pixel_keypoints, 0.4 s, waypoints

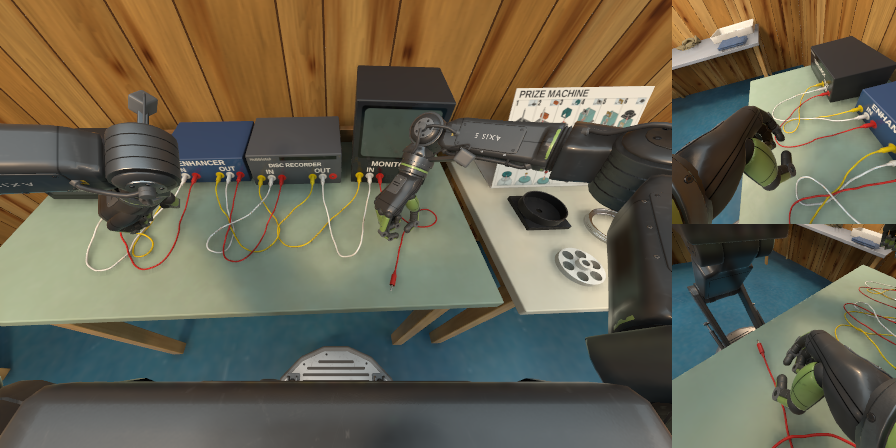R 148 27 531, 24 82 52, -89 41 -22, 7, tips 18 31 107, 18 63 108, 6 43 74, -10 40 66, -22 39 59. L -340 -29 449, -8 22 97, 98 -16 11, 7, tips 18 -31 107, 18 -63 108, 6 -43 74, -10 -40 66, -22 -39 60. Base. Head 0 54. Camera 1327, 0 -59 -81

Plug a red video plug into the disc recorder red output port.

R573457474574530465560532476t500500500i500500500m500500500r500500500l501500500 L269441500330474499318478501t500499501i499500500m500500500r500500500l500500500 B500500500 E499500
